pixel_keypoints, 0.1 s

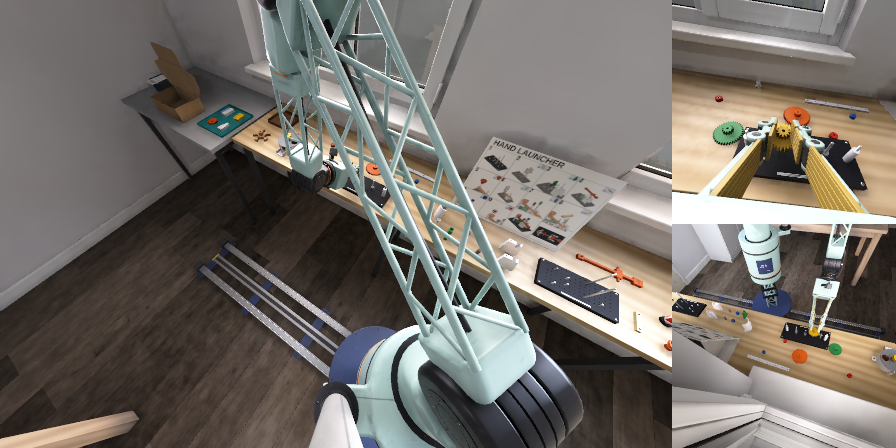R 74 -249 985, 47 -30 83, 83 47 -30, 27. Base. Camera 804, 0 -54 -84

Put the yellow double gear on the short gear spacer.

R503419503514413498517416507 B500500500
